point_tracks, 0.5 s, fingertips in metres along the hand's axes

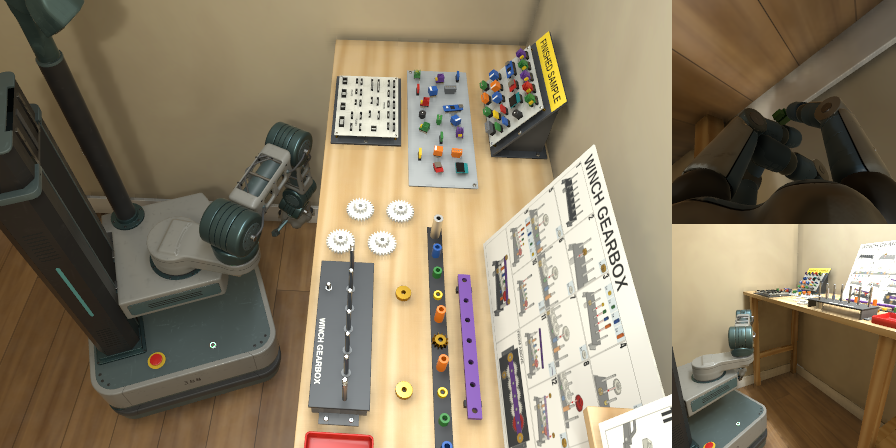R -133 -30 1961, -3 11 99, -9 -99 11, 0, tips 0 13 140, 17 0 159, 0 -21 98, -17 0 159. Base. Camera 1725, -1 -59 -81
0: (294.6, 209.5, 1.842)
1: (296.0, 217.1, 1.960)
2: (295.6, 211.3, 1.962)
3 thumb: (0.000, 0.013, 0.140)
4 index: (0.017, 0.000, 0.159)
5 middle: (0.000, -0.021, 0.098)
6 ring: (-0.017, 0.000, 0.159)
base: (0.000, 0.000, 0.000)

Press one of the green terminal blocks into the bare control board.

0: (283.5, 191.1, 1.748)
1: (285.6, 202.3, 1.865)
2: (285.3, 196.2, 1.868)
3 thumb: (0.000, 0.018, 0.137)
4 index: (0.016, 0.000, 0.158)
5 middle: (0.000, -0.023, 0.097)
6 ring: (-0.015, 0.000, 0.157)
